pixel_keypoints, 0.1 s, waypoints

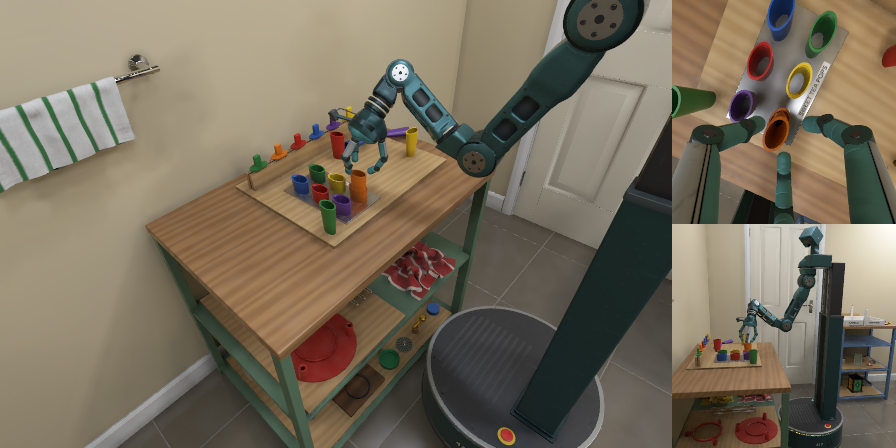R 60 -157 1042, -16 71 69, 72 -39 57, 51, tips 0 -34 153, 29 17 152, -29 17 152. Base. Camera 679, -6 -76 -65

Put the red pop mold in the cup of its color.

R525336525506400525528389523t500500500i501501501m499501501 B500500500
